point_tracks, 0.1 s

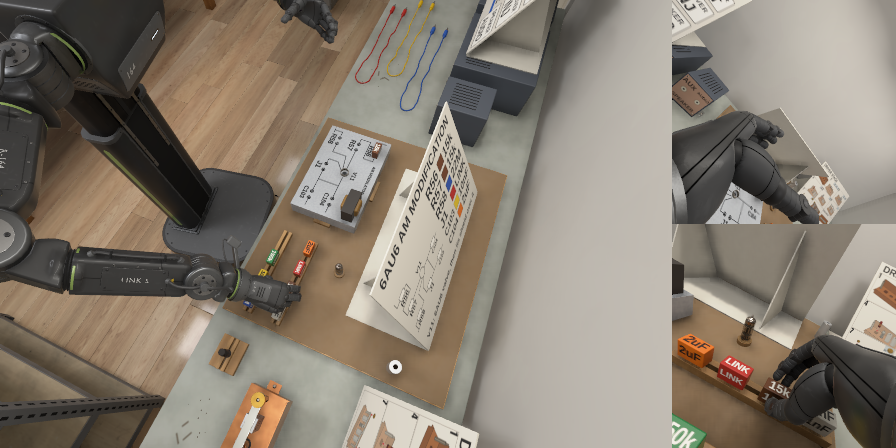R -104 144 785, 30 18 94, 90 28 -34, 20, tips 13 21 104, 20 54 106, 5 54 106, -9 34 55, -18 33 50. L -56 -413 732, -6 85 -52, -98 -14 -11, 81, tips 13 10 103, 18 -89 104, 3 -89 105, -11 -90 102, -24 -88 86. Base. Camera 820, -2 -41 -91
0: (261.5, 287.0, 0.673)
1: (280.6, 284.8, 0.792)
2: (296.0, 291.0, 0.779)
3: (0.013, 0.021, 0.104)
4: (0.020, 0.054, 0.106)
5: (0.005, 0.054, 0.106)
6: (-0.009, 0.034, 0.055)
7: (-0.018, 0.033, 0.050)
10: (313.6, -6.8, 0.794)
11: (283.7, 18.1, 0.726)
12: (331.9, 28.1, 0.737)
13: (0.013, 0.010, 0.103)
14: (0.018, -0.089, 0.104)
15: (0.003, -0.089, 0.105)
16: (-0.011, -0.090, 0.102)
17: (-0.024, -0.088, 0.086)
base: (0.000, 0.000, 0.000)

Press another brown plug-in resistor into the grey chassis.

0: (262.0, 287.7, 0.677)
1: (282.6, 286.1, 0.794)
2: (294.6, 290.9, 0.783)
3: (0.013, 0.025, 0.104)
4: (0.020, 0.048, 0.106)
5: (0.005, 0.048, 0.106)
7: (-0.018, 0.033, 0.049)
10: (313.5, -6.8, 0.794)
11: (283.6, 18.1, 0.726)
12: (331.8, 28.1, 0.737)
